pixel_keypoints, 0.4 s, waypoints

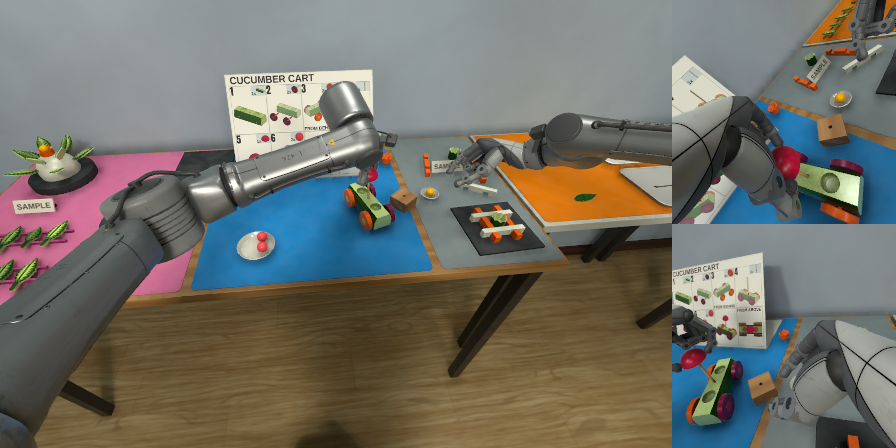R 283 -115 709, -70 55 46, -9 -70 71, 17, tips 15 28 134, 17 74 135, 7 47 81, -11 44 71. L 84 -118 730, 5 71 70, -40 66 -64, 28, tips 14 -19 123, 17 -79 124, 7 -47 77, -11 -44 69. Base. Camera 556, 0 -71 -71

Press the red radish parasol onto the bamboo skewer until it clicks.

R667375500620432504616420497t500500500i500500500r500500500 L541358501534432504538419498t500499500i500501499m500500500r500500500 B500500500
